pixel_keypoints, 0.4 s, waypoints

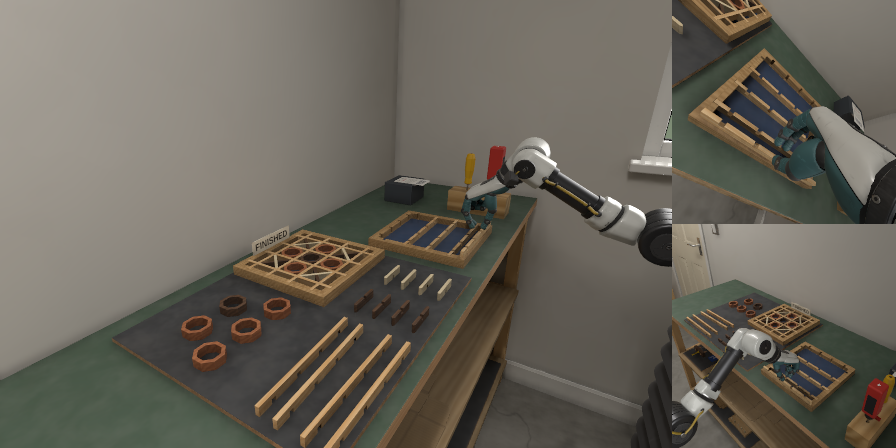R 382 -1 1064, 8 89 44, -82 -19 54, 13, tips 15 33 125, 24 60 126, 6 61 125, -10 40 66, -21 39 59. Base. Camera 469, -2 -93 -36

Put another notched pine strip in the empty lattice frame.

R643452510643515512634512507t500500500i500500500m500500500r500500500l500500500 B500500500
